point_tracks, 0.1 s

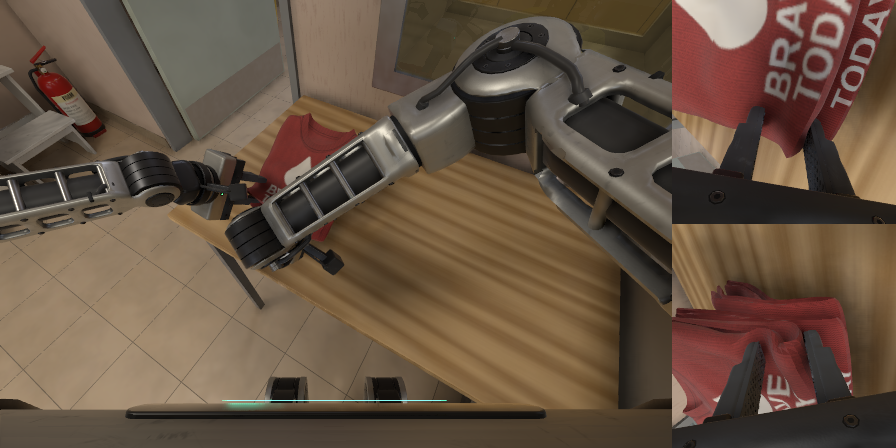R -38 -14 529, 25 -15 96, -35 91 23, 34. L -163 -71 568, 43 -5 90, -35 91 22, 32. Base. Head 0 56. Camera 1256, 0 -56 -83
0: (288.9, 225.4, 0.415)
1: (319.6, 202.7, 0.523)
2: (310.2, 228.4, 0.536)
10: (205.5, 183.8, 0.460)
11: (251.7, 200.0, 0.574)
12: (259.1, 176.0, 0.563)
base: (0.000, 0.000, 0.000)
head: (0.000, 0.979)

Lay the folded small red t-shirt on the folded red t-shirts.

0: (286.0, 228.3, 0.408)
1: (317.3, 205.3, 0.517)
2: (307.5, 232.0, 0.529)
10: (201.0, 185.0, 0.453)
11: (248.2, 202.1, 0.567)
12: (256.0, 177.9, 0.557)
head: (-0.003, 0.977)
